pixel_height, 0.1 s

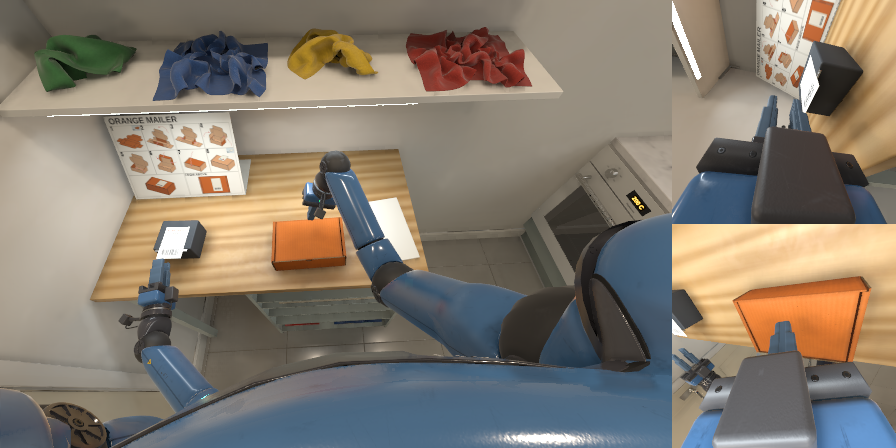R -78 714 476, -34 94 -3, 94 34 7, 0. L -503 731 311, -23 0 97, 1 100 1, 21. Base. Camera 854, 0 85 53, 100 0 0

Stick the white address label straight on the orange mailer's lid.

R310214140 L160266120499500501500 B500500500
